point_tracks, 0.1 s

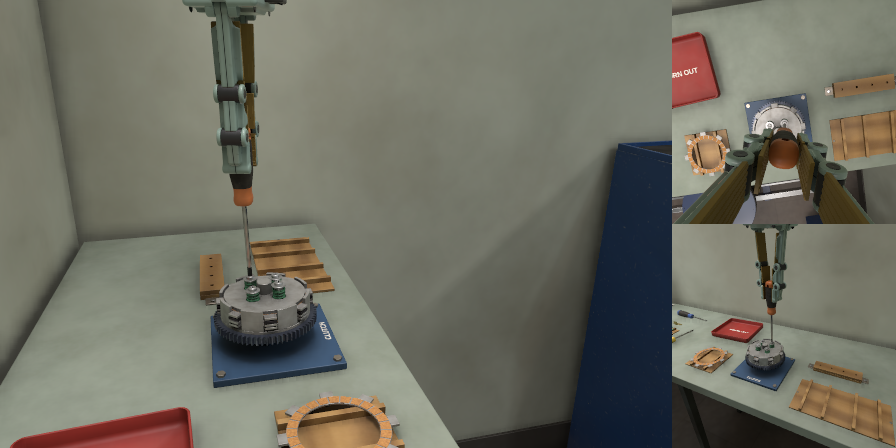R -119 -92 663, 0 95 32, 6 -32 95, 31. Base. Camera 395, 0 -95 -32
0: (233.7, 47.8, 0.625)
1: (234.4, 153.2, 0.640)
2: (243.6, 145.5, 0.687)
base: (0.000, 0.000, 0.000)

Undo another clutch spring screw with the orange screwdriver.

0: (233.5, 49.6, 0.624)
1: (242.2, 154.2, 0.644)
2: (237.7, 148.1, 0.681)
